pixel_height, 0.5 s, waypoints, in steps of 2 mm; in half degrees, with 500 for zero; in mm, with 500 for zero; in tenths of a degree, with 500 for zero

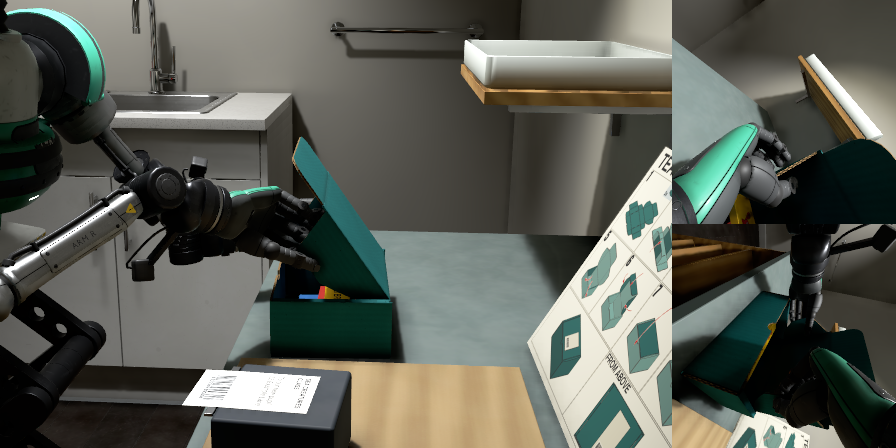R -29 327 1027, 87 48 -11, 13 -2 99, 0, tips 14 33 124, 19 46 124, 4 46 125, -12 63 121, -28 48 109. L 0 310 1209, 89 -15 -42, -43 -6 -90, 23, tips 16 -27 124, 20 -65 125, 4 -64 125, -13 -65 121, -25 -53 107. Base. Camera 1245, 0 26 97, 100 -1 0

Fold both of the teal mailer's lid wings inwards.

R309264458500500499500t503519493i501489496m500499500r500500500 L322213465506499498499t500500500i500500501m500500501r500500500l501505497 B500500500
